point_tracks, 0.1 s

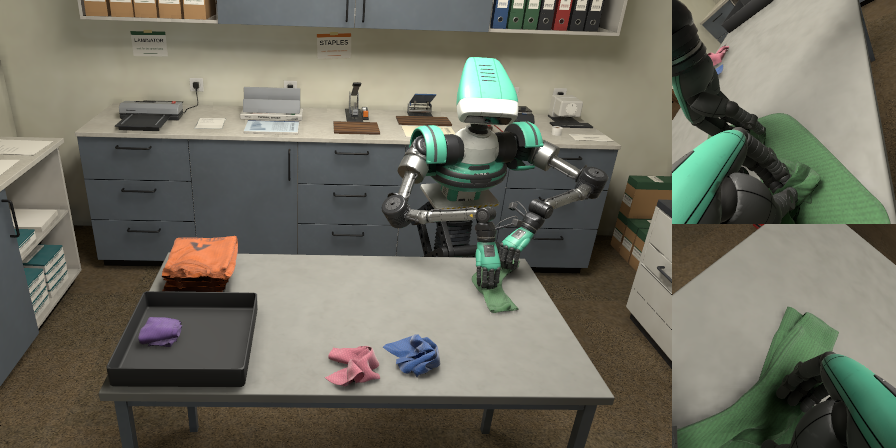R 513 182 1915, 5 73 68, 2 68 -73, 44, tips 15 18 124, 21 76 125, 4 77 126, -13 77 122, -28 79 109. L 598 139 2004, -5 90 43, 83 -21 51, 0, tips 17 -45 122, 19 -60 126, 4 -56 125, -13 -51 122, -28 -53 109. Base. Camera 1012, 3 -90 -44
0: (493.5, 252.5, 1.833)
1: (486.5, 270.3, 1.939)
2: (490.6, 284.7, 1.892)
3: (0.015, 0.018, 0.124)
4: (0.021, 0.076, 0.125)
5: (0.004, 0.077, 0.126)
6: (-0.013, 0.077, 0.122)
7: (-0.028, 0.079, 0.109)
10: (511.9, 232.1, 1.952)
11: (507.7, 262.1, 2.009)
12: (503.8, 263.4, 1.999)
13: (0.017, -0.045, 0.122)
14: (0.019, -0.060, 0.126)
15: (0.004, -0.056, 0.125)
16: (-0.013, -0.051, 0.122)
17: (-0.028, -0.053, 0.109)
base: (0.000, 0.000, 0.000)

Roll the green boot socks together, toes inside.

0: (493.4, 253.5, 1.831)
1: (486.3, 270.4, 1.939)
2: (490.5, 285.5, 1.891)
3: (0.015, 0.017, 0.124)
4: (0.020, 0.077, 0.125)
5: (0.004, 0.079, 0.126)
7: (-0.027, 0.079, 0.109)
10: (512.1, 230.8, 1.947)
11: (508.2, 260.7, 2.004)
12: (504.3, 262.2, 1.994)
13: (0.019, -0.066, 0.111)
14: (0.020, -0.040, 0.118)
15: (0.005, -0.048, 0.122)
